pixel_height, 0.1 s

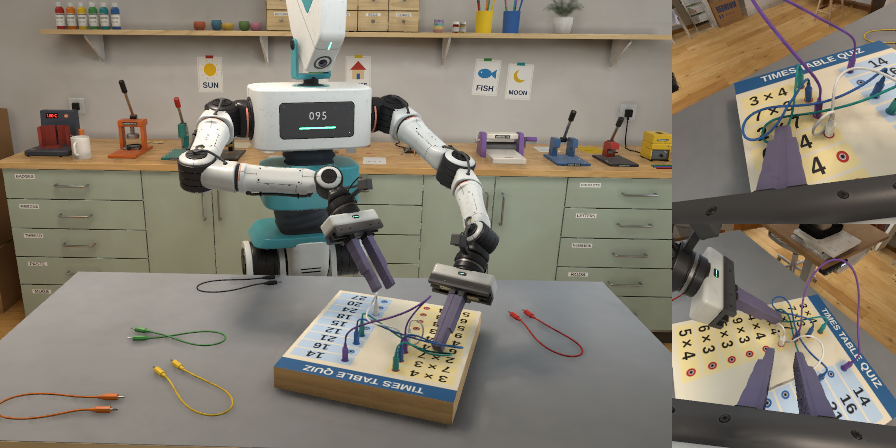R 99 506 1186, 43 69 -59, -77 -6 -64, 27. L 208 593 1089, -42 62 -66, -85 0 53, 0. Base. Camera 660, 0 30 95, 100 -1 0

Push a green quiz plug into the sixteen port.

R362272160509497518500 L438343065500500500500 B500500500
